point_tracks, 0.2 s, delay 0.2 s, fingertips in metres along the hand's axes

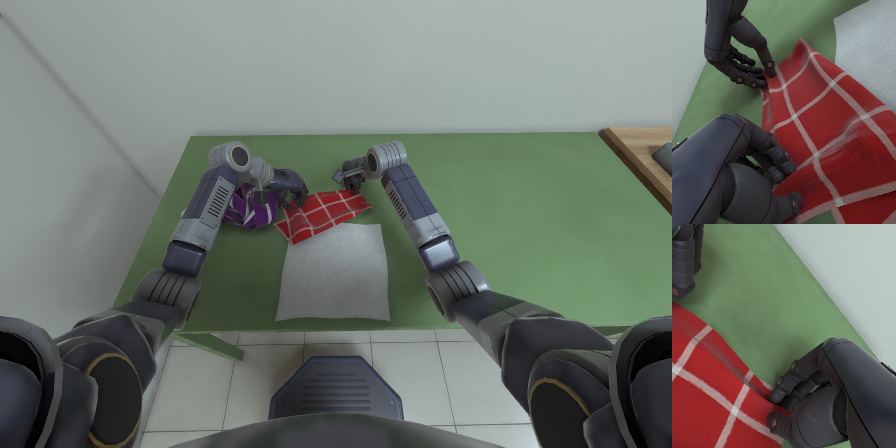R 48 -107 788, 0 55 83, -42 -76 50, 6, tips 15 35 125, 21 57 126, 4 54 125, -13 54 122, -28 55 110. L -122 -56 754, 0 56 83, -89 37 -26, 15, tips 14 -31 125, 21 -61 125, 4 -61 125, -12 -58 122, -27 -59 110. Base. Head 0 56. Camera 1410, 0 -56 -83
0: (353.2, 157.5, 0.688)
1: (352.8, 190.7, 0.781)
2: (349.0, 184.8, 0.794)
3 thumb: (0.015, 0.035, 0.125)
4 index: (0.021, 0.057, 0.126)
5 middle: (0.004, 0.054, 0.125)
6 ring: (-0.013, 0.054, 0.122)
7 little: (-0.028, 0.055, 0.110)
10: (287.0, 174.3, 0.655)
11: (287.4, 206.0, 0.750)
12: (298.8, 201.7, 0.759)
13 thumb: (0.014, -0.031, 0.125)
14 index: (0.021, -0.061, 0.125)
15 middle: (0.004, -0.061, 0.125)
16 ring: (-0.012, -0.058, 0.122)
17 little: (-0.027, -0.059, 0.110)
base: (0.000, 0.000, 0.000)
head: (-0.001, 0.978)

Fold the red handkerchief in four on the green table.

0: (353.3, 158.5, 0.690)
1: (352.5, 190.9, 0.784)
2: (349.6, 186.4, 0.794)
3 thumb: (0.015, 0.044, 0.124)
4 index: (0.021, 0.047, 0.124)
5 middle: (0.004, 0.046, 0.125)
6 ring: (-0.013, 0.047, 0.122)
7 little: (-0.028, 0.049, 0.109)
10: (288.4, 174.4, 0.657)
11: (291.0, 205.2, 0.754)
12: (297.9, 202.5, 0.760)
13 thumb: (0.015, -0.039, 0.124)
14 index: (0.021, -0.054, 0.125)
15 middle: (0.004, -0.054, 0.125)
16 ring: (-0.013, -0.050, 0.122)
17 little: (-0.028, -0.049, 0.110)
